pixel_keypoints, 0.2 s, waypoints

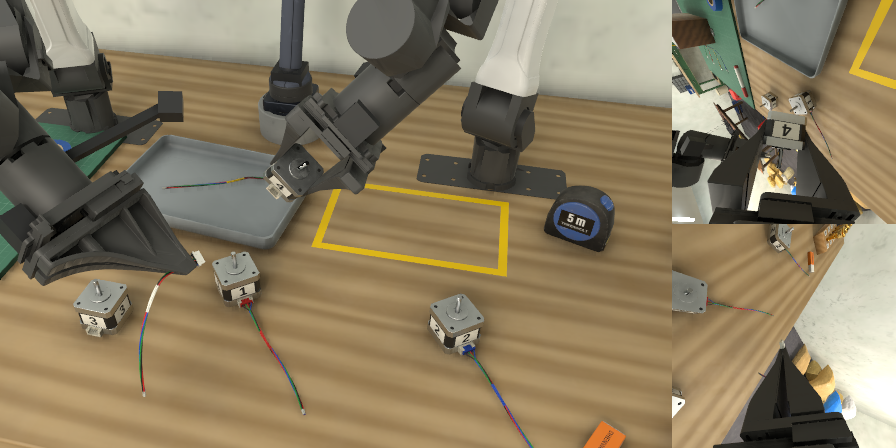R -133 32 547, 66 75 7, 49 -35 -79, 1. L -43 -53 653, -73 62 31, 68 72 16, 42. Camera 509, 0 -77 -64

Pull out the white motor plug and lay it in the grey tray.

R253397500344558497349549504 L544304500475449499440395501
